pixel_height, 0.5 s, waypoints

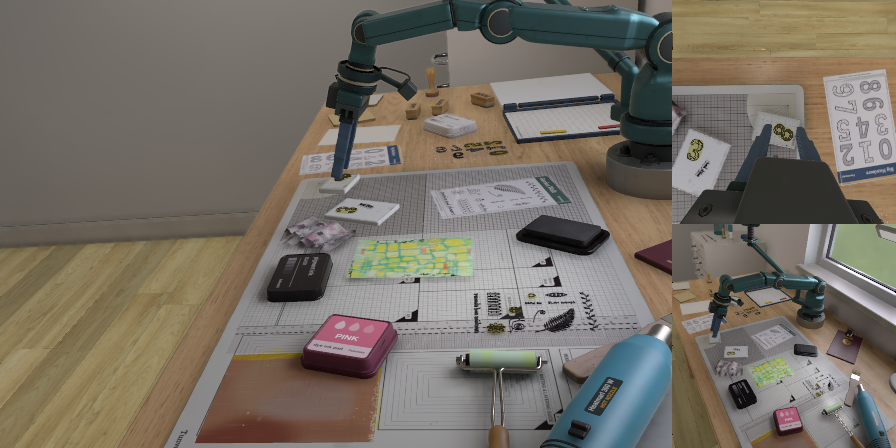R -38 374 1090, -29 95 8, 25 0 97, 35. Camera 412, -5 40 91, 99 12 0

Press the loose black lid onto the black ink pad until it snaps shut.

R333161068496466512490
